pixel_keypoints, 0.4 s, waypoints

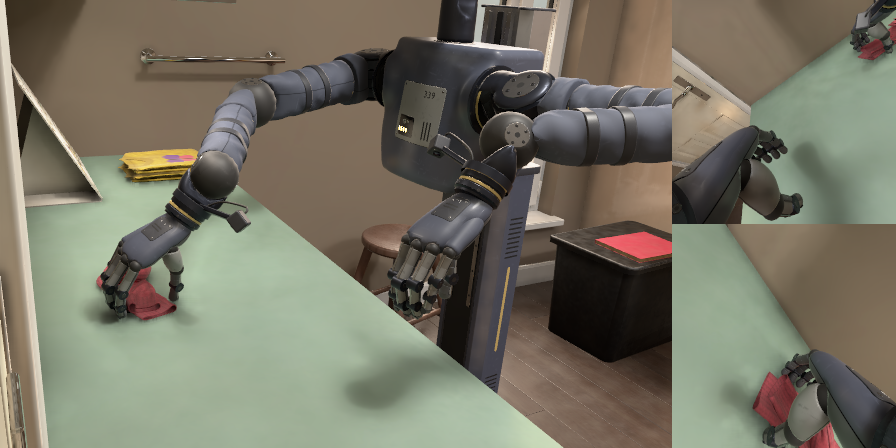R -291 119 1002, -20 88 43, -73 16 -66, 73, tips 13 -1 124, 21 88 125, 4 85 125, -13 84 122, -28 85 109. L 112 91 832, -7 94 33, 79 -15 59, 60, tips 15 -9 124, 21 -84 125, 4 -84 125, -13 -84 121, -28 -87 109. Base. Camera 639, 6 -94 -33

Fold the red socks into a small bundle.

R317515501335606498284625504t502503500i500494501m500492500r500492500l500492500 L596472499609595501562616498t500500500m500500500r500500500l500500500 B500500500
